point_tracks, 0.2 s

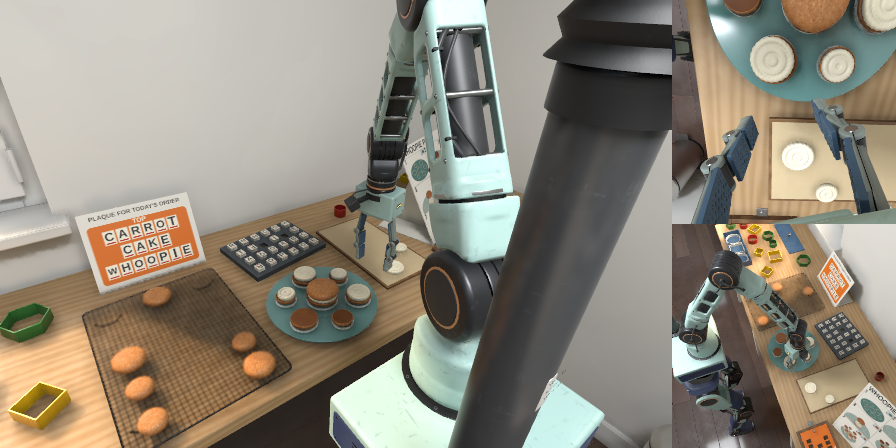R 91 76 944, -3 86 51, -80 -33 50, 65. Base. Camera 647, 3 -86 -50
0: (377.4, 211.1, 0.882)
1: (388.5, 261.5, 0.923)
2: (358.2, 248.4, 0.965)
base: (0.000, 0.000, 0.000)

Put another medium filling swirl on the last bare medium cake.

0: (388.6, 205.9, 0.918)
1: (400.9, 254.4, 0.960)
2: (367.0, 242.6, 1.000)
